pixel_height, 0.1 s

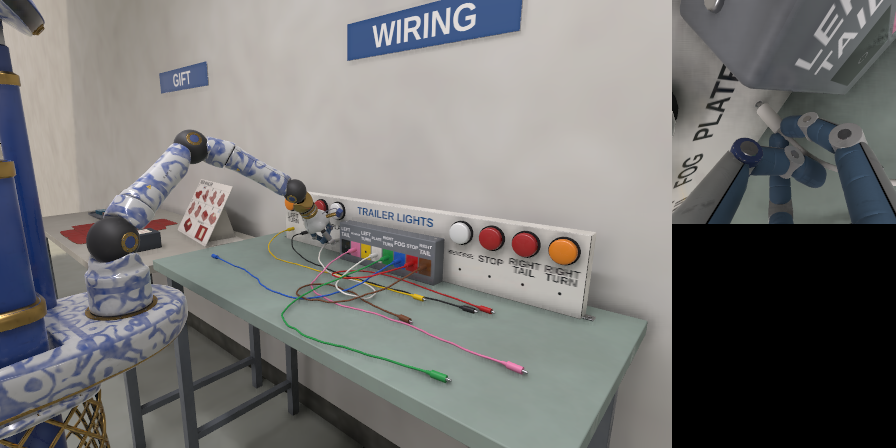R -23 373 1378, 43 77 47, -52 64 -57, 13, tips 0 26 111, 9 0 143, -9 0 143. Base. Camera 426, 0 22 98, 100 1 0

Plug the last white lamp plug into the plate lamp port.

R332239056500500500497t500500500i485498491m515499492 B500500500
